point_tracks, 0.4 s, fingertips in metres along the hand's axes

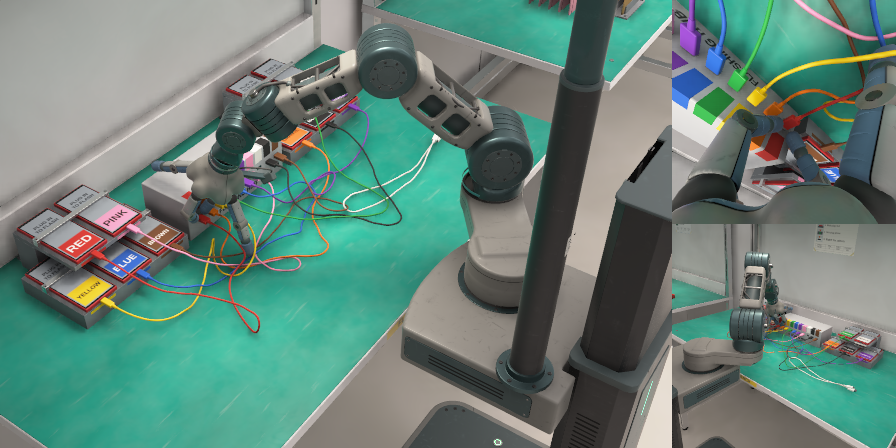R -264 -25 1790, -37 55 75, -57 51 -65, 12, tips 0 -15 157, 124 0 138, 0 17 157, -122 0 140. Base. Camera 1201, 0 -77 -64
0: (216.2, 174.1, 1.700)
1: (204.9, 206.3, 1.801)
2: (194.0, 214.5, 1.780)
3 thumb: (0.000, -0.015, 0.157)
4 index: (0.124, 0.000, 0.138)
5 middle: (0.000, 0.017, 0.157)
6 ring: (-0.122, 0.000, 0.140)
base: (0.000, 0.000, 0.000)

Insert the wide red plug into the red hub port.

0: (215.7, 173.7, 1.701)
1: (205.7, 204.6, 1.804)
2: (191.9, 215.0, 1.778)
3 thumb: (0.000, -0.020, 0.159)
5 middle: (0.000, 0.019, 0.158)
6 ring: (-0.124, 0.000, 0.138)
